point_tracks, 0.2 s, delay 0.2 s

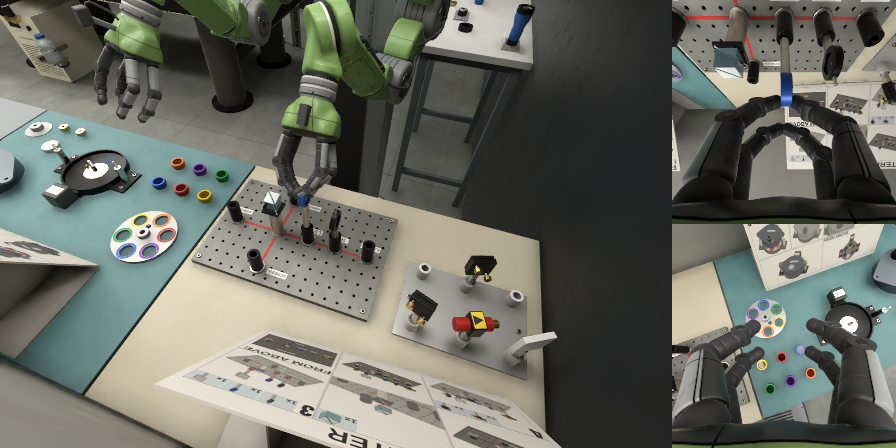R -391 -217 600, -40 86 32, -77 -51 38, 50, tips 18 -33 147, 18 33 147, -18 33 147, -18 -33 147. L -63 -59 562, -21 95 23, 94 26 -23, 6, tips 19 13 146, 18 -9 146, -18 -6 145, -18 4 146. Base. Camera 586, 1 -62 -79
0: (135.3, 36.9, 0.561)
1: (132.3, 112.1, 0.587)
2: (112.3, 98.1, 0.614)
3: (0.018, -0.033, 0.147)
4: (0.018, 0.033, 0.147)
5: (-0.018, 0.033, 0.147)
6: (-0.018, -0.033, 0.147)
10: (312.1, 117.0, 0.534)
11: (305.5, 190.3, 0.559)
12: (291.6, 186.7, 0.564)
13: (0.019, 0.013, 0.146)
14: (0.018, -0.009, 0.146)
15: (-0.018, -0.006, 0.145)
16: (-0.018, 0.004, 0.146)
base: (0.000, 0.000, 0.000)

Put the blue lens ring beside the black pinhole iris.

0: (135.4, 37.0, 0.561)
1: (132.4, 112.3, 0.586)
2: (112.3, 98.1, 0.613)
3: (0.018, -0.034, 0.146)
5: (-0.018, 0.034, 0.147)
10: (312.8, 122.1, 0.542)
11: (304.5, 193.8, 0.567)
12: (294.0, 191.0, 0.571)
13: (0.019, -0.002, 0.139)
14: (0.018, 0.012, 0.135)
15: (-0.018, 0.014, 0.134)
16: (-0.018, -0.017, 0.134)
